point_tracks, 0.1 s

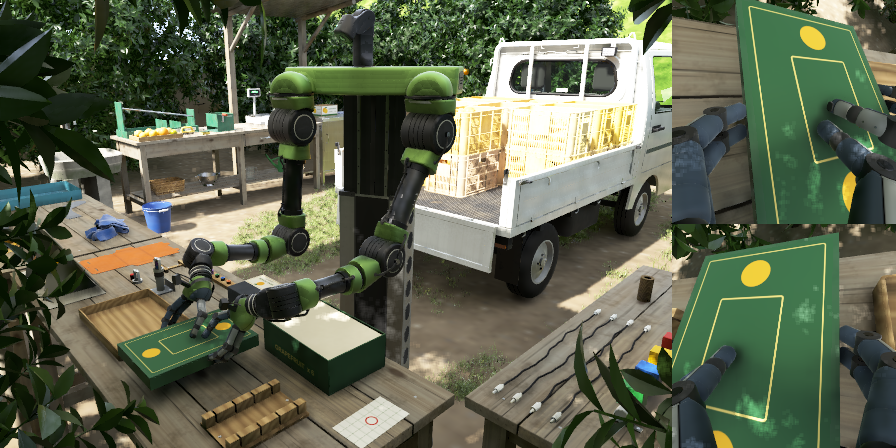R -413 282 1355, -30 87 -39, -78 1 62, 100, tips 0 -58 145, 12 59 146, -12 59 146. L -314 304 1283, -71 70 6, -44 -51 73, 69, tips 0 42 145, 12 -44 146, -12 -44 146. Base. Camera 1590, -1 -95 -30
0: (197.8, 287.5, 1.402)
1: (193.4, 331.7, 1.317)
2: (166.6, 326.5, 1.392)
3: (0.000, -0.058, 0.145)
4: (0.012, 0.059, 0.146)
5: (-0.012, 0.059, 0.146)
10: (243.7, 310.9, 1.276)
11: (205.7, 332.0, 1.316)
12: (215.0, 356.3, 1.250)
13: (0.000, 0.042, 0.145)
14: (0.012, -0.044, 0.146)
15: (-0.012, -0.044, 0.146)
base: (0.000, 0.000, 0.000)

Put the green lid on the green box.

0: (197.4, 279.1, 1.358)
1: (198.2, 323.3, 1.280)
2: (168.7, 321.8, 1.331)
3: (0.000, -0.058, 0.146)
4: (0.012, 0.052, 0.147)
5: (-0.012, 0.052, 0.147)
10: (254.2, 297.3, 1.259)
11: (214.4, 324.1, 1.277)
12: (227.2, 343.1, 1.228)
13: (0.000, 0.043, 0.145)
14: (0.012, -0.038, 0.146)
15: (-0.012, -0.038, 0.146)
